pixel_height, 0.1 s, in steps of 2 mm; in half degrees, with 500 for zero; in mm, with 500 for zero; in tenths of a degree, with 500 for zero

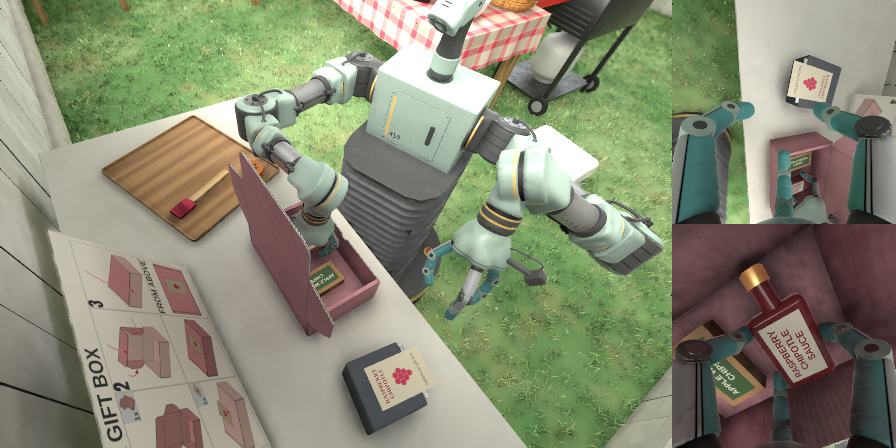R 0 723 442, -10 99 4, 45 1 89, 74, tips 0 -45 146, 45 25 147, -35 14 146. L 260 559 262, -20 90 -39, -33 -44 -84, 76, tips 0 46 146, 40 -23 146, -40 -23 146. Base. Camera 1534, 8 81 58, 100 -10 0

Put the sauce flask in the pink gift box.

R305250402500500500485t500502500i494497500m504500500 L451295487500500500501t500500500i501500500m500500500 B500500500
